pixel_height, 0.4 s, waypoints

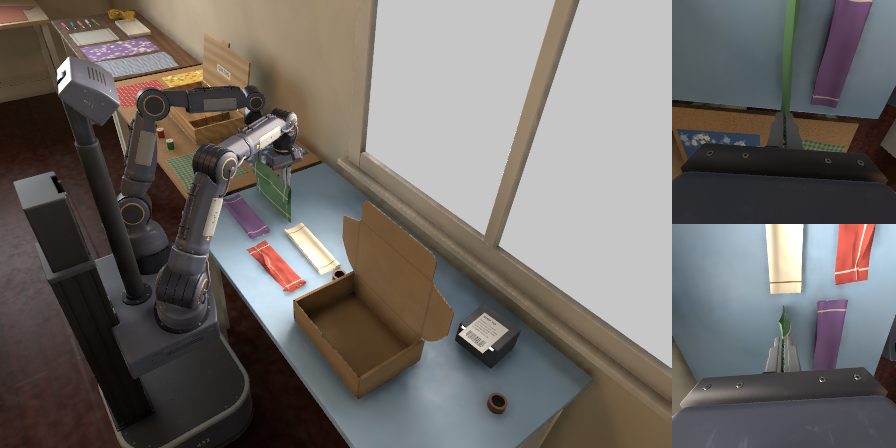R -139 912 1340, 0 100 0, -80 0 -59, 2. L -252 912 1490, 0 100 0, -81 -1 -59, 2. Base. Camera 1070, 2 63 78, 100 -3 0

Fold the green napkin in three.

R291182144500500500501 L263157145500500500501 B500500500
